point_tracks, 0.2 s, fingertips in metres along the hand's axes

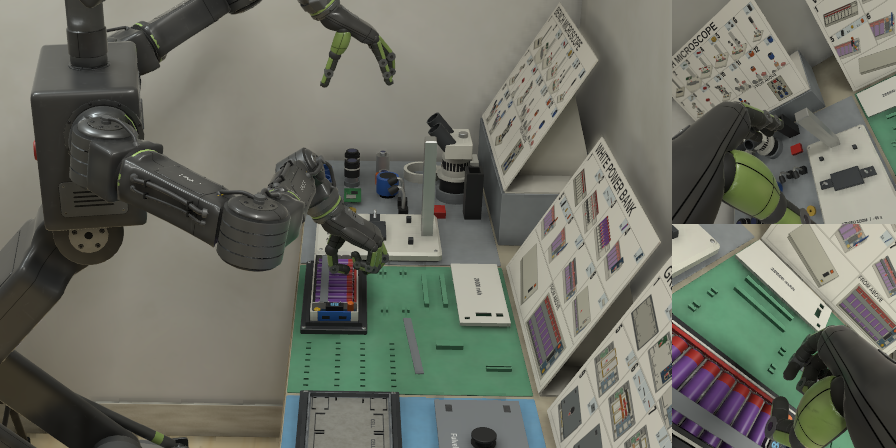R 34 89 1910, -6 91 42, 99 2 10, 9, tips 17 29 107, 17 64 108, 6 43 74, -10 40 66, -22 39 59. L 38 -262 2028, -1 90 43, -98 7 -16, 96, tips 15 12 123, 21 -106 124, 4 -106 125, -13 -107 122, -28 -104 102. Base. Camera 1743, 1 -90 -43
0: (359.6, 211.4, 1.859)
1: (346.2, 275.3, 1.908)
2: (363.4, 275.6, 1.911)
3 thumb: (0.017, 0.029, 0.107)
4 index: (0.017, 0.064, 0.108)
5 middle: (0.006, 0.043, 0.074)
6 ring: (-0.010, 0.040, 0.066)
7 little: (-0.022, 0.039, 0.059)
10: (357.1, 13.2, 1.977)
11: (324.5, 80.0, 2.019)
12: (387.4, 77.0, 2.037)
13 thumb: (0.015, 0.012, 0.123)
14 index: (0.021, -0.106, 0.124)
15 middle: (0.004, -0.106, 0.125)
16 ring: (-0.013, -0.107, 0.122)
17 little: (-0.028, -0.104, 0.102)
base: (0.000, 0.000, 0.000)

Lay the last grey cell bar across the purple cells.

0: (379.5, 222.5, 1.821)
1: (367.8, 287.6, 1.871)
2: (385.4, 287.3, 1.873)
7 little: (-0.021, 0.039, 0.059)
10: (357.2, 13.3, 1.977)
11: (324.6, 80.0, 2.019)
12: (387.4, 77.0, 2.037)
